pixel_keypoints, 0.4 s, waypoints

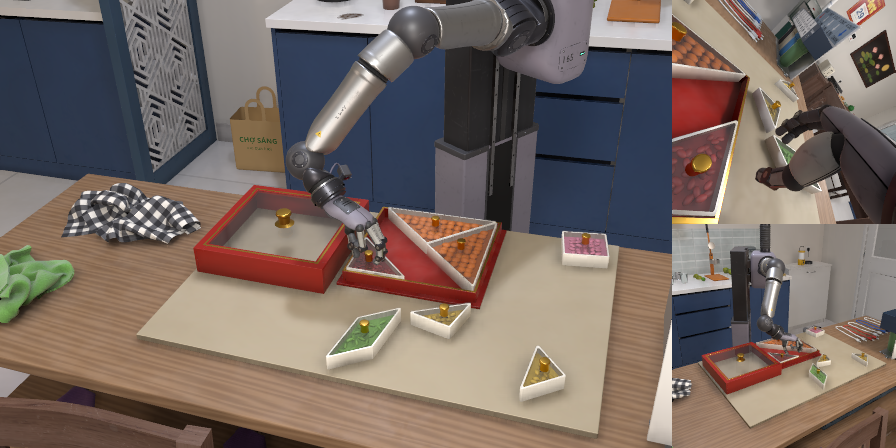R 56 55 1378, 20 91 36, 68 13 -72, 43, tips 12 11 105, 20 67 106, 6 66 106, -8 34 55. Base. Camera 852, -6 -86 -51

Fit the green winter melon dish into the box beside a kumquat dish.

R519473473523567469535581453t500499500i500501500m500500499r500500500 B500500500
